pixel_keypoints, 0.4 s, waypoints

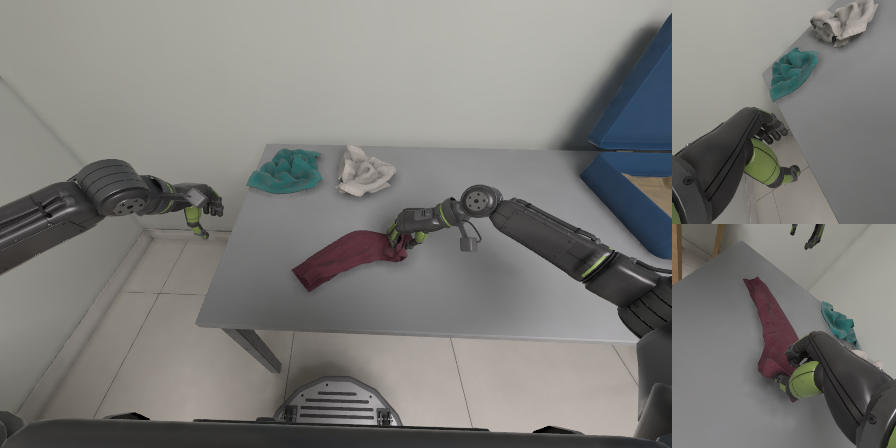R 174 59 650, -10 63 77, -96 -27 10, 3, tips 15 40 123, 21 58 125, 4 58 124, -12 54 122, -28 56 109. L -290 -4 567, 0 64 76, -11 76 -64, 51, tips 15 -14 124, 21 -80 125, 4 -80 125, -13 -80 122, -28 -83 110. Base. Head 1 50. Camera 1331, 0 -64 -77

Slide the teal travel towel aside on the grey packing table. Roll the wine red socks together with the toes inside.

R566479496564527487559527490t501508497i499495498m500499500r500500500l500500500 L351436500367516496382477503t500500500i500501500m500500500r500500500l500500500 B500500500
